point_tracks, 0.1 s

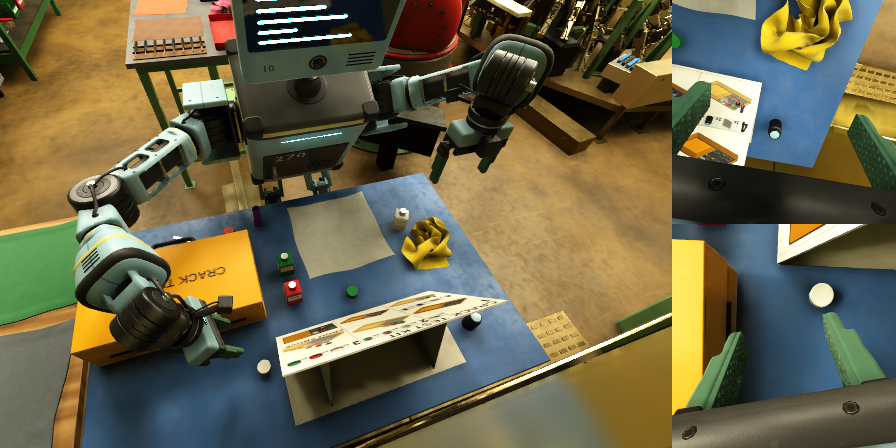R -215 230 663, 32 43 85, 55 64 -53, 61. L 263 -112 700, -6 60 80, 95 -22 24, 110. Base. Camera 812, 6 -60 -80
0: (187.2, 327.1, 0.562)
1: (221.2, 320.7, 0.685)
2: (236.5, 353.7, 0.642)
10: (482.0, 122.8, 0.604)
11: (484.2, 165.1, 0.715)
12: (431.8, 176.1, 0.684)
base: (0.000, 0.000, 0.000)

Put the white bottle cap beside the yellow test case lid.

0: (188.2, 340.4, 0.564)
1: (228.0, 329.4, 0.685)
2: (239.1, 365.8, 0.640)
10: (482.1, 122.8, 0.604)
11: (484.3, 165.1, 0.715)
12: (431.9, 176.1, 0.684)
